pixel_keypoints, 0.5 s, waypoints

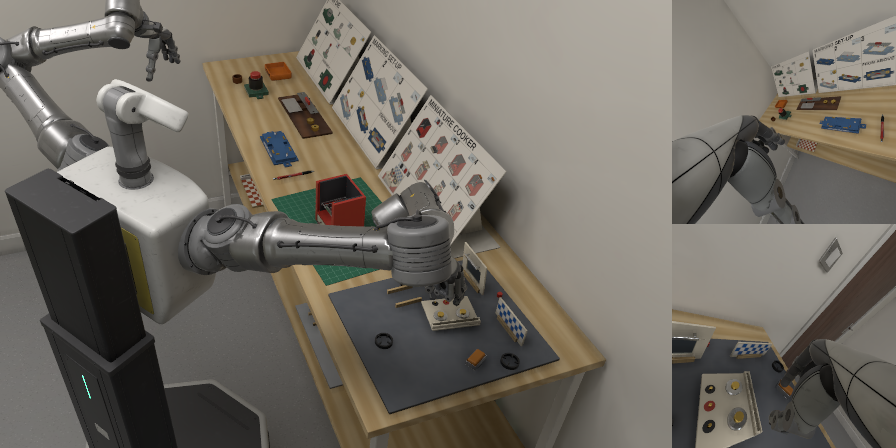R 248 166 1450, 12 83 55, 85 20 -48, 23, tips 14 24 134, 17 77 136, 7 48 80, -11 44 71. L -468 -424 1726, -3 78 63, -30 59 -75, 104, tips 9 10 133, 25 -112 135, 6 -113 135, -11 -113 131. Base. Camera 1148, 3 -78 -63

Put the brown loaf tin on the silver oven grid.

R643617470632673473652687466t500500500i500500500m500500500r500500499 L321202500 B500500500
